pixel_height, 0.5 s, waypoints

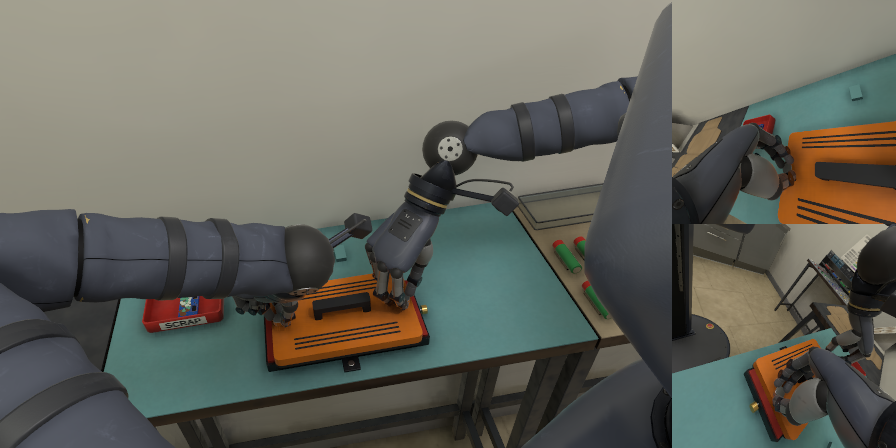R 65 557 485, 1 100 1, -74 1 -68, 9, tips 15 35 124, 24 58 125, 6 59 125, -10 40 61, -21 40 55. L -118 557 456, 0 100 0, 66 0 -75, 8, tips 17 -35 124, 24 -57 125, 6 -60 125, -10 -40 62, -21 -40 56. Base. Camera 608, -4 65 76, 100 6 0

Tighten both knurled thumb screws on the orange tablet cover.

R403293051500577501491t503513496i499495498m500492497r500501495l500501497 L277313052501576500492t498486496i499505498m500506497r500499495l500499497 B500500500
